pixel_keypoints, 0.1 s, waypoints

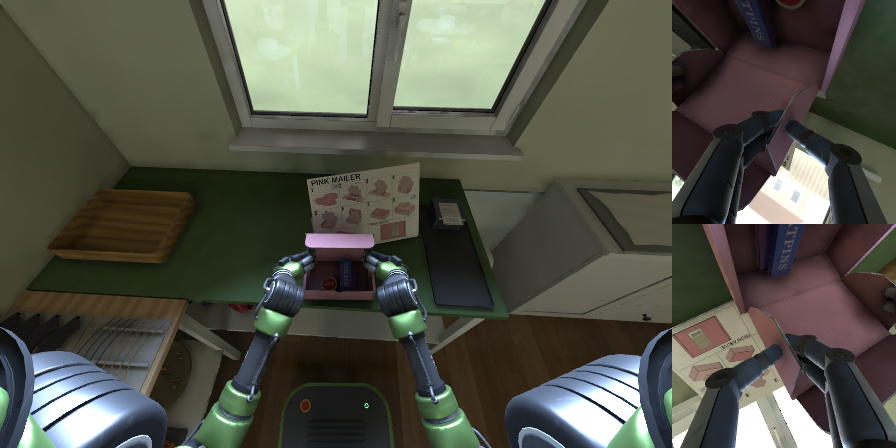R 111 97 800, -42 -34 84, -89 -3 -45, 0, tips 0 -10 144, 12 6 146, -12 8 146. L -89 98 801, 42 -33 84, -89 3 46, 0, tips 0 10 144, 12 -6 146, -12 -8 146. Base. Head 0 52. Camera 855, 0 -61 -79

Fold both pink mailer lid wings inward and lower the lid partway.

R554605532535562509530564510t500506497i500490495m500497499 L452605532470562508475564509t500493498i500511494m500505498 B500500500 E501501
